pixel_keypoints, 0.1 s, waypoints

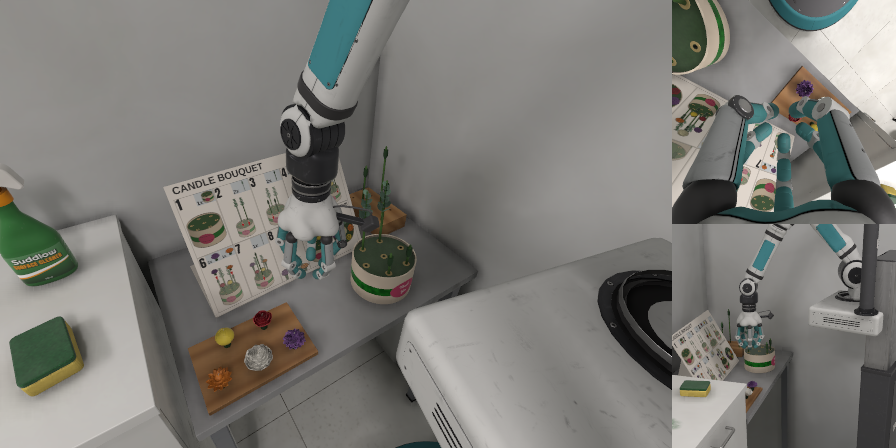R -47 71 598, -6 80 60, -95 14 -28, 32, tips 0 -24 146, 22 -8 147, 14 19 147, -14 19 146, -23 -7 147. Camera 628, 2 -78 -62

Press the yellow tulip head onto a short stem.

R458485491472563493441571486t500499500i501500499m500500499r500500500l500500500
